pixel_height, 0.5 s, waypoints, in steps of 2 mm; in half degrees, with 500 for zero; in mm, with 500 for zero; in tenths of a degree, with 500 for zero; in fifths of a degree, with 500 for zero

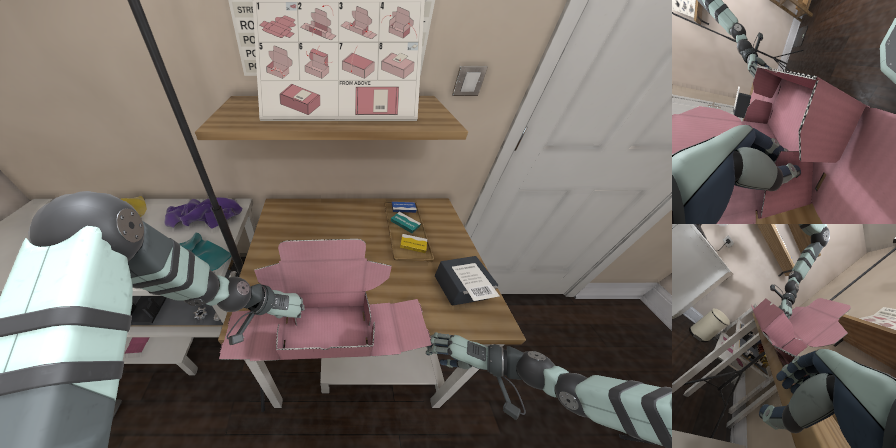R 255 686 258, -49 84 23, -76 -54 35, 34, tips 13 15 104, 17 63 105, 3 62 105, -11 64 102. L -117 633 346, 0 94 35, -100 -1 0, 0, tips 15 -35 104, 17 -47 105, 3 -41 104, -10 -39 101. Base. Head 0 42. Camera 1455, 0 67 74, 100 0 0

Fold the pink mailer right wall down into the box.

R427340430495500489501t500500500i500500500m501504501r501500500 L292313410499501499501t500473485i499518491m501505497r500501500 B500500500
